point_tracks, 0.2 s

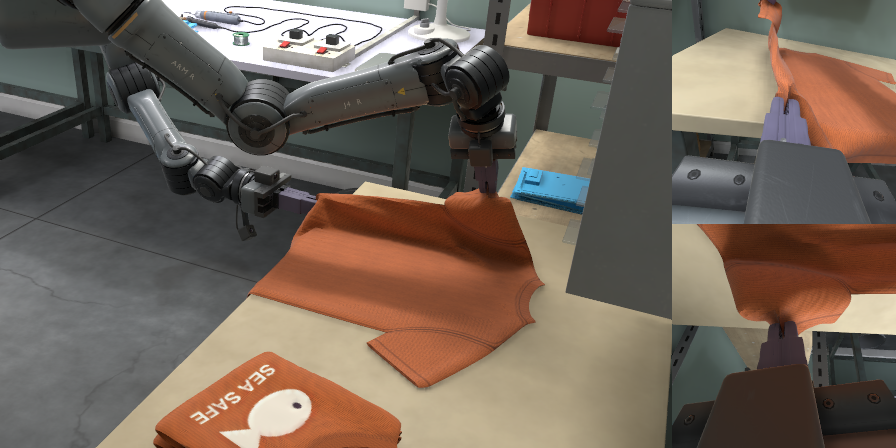R 242 -67 1180, 22 66 72, -95 -2 31, 4. L -40 -32 1303, 88 25 -40, -47 41 -78, 3. Base. Camera 1366, 4 -88 -47
0: (481.0, 124.1, 1.093)
1: (494.5, 181.1, 1.176)
2: (479.6, 181.1, 1.183)
10: (255.1, 189.2, 1.351)
11: (309.2, 207.6, 1.294)
12: (315.6, 202.5, 1.312)
base: (0.000, 0.000, 0.000)

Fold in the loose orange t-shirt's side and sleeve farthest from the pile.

0: (471.6, 132.2, 1.065)
1: (490.8, 186.6, 1.149)
2: (476.3, 185.9, 1.158)
10: (253.8, 189.4, 1.346)
11: (307.4, 208.2, 1.287)
12: (313.9, 203.2, 1.305)
